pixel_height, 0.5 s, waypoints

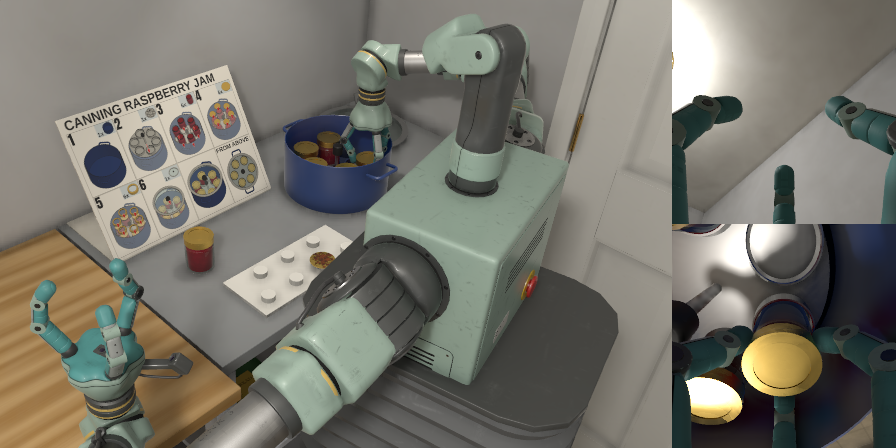R 125 838 1431, 4 100 -1, 97 -5 -23, 52, tips 0 -35 146, 28 16 146, -31 18 146. L -239 531 589, 0 -100 0, 43 0 90, 72, tips 0 43 147, 38 -22 147, -39 -22 147. Base. Camera 926, 3 58 81, 100 -6 0

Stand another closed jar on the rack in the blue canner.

R368158087500500500505t500497500i502501500m498501500 L091292395500500500501t500499500i499499499m501500500 B500500500
